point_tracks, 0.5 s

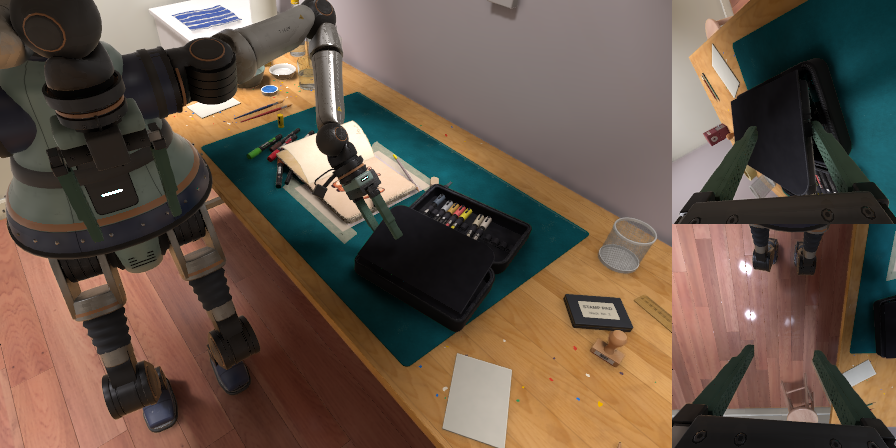R -239 -8 550, 0 73 68, 87 -34 37, 80. L 109 20 978, 51 85 12, -33 6 94, 71. Camera 1510, 0 -73 -68
0: (100.0, 128.5, 0.468)
1: (90.1, 230.7, 0.531)
2: (176.3, 202.8, 0.568)
10: (357.9, 183.8, 0.963)
11: (377.6, 233.3, 1.021)
12: (396.3, 231.5, 0.935)

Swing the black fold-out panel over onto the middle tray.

0: (99.8, 128.7, 0.468)
1: (89.9, 230.9, 0.532)
2: (176.1, 203.0, 0.568)
10: (359.3, 184.8, 0.965)
11: (378.1, 233.9, 1.025)
12: (399.6, 231.3, 0.941)
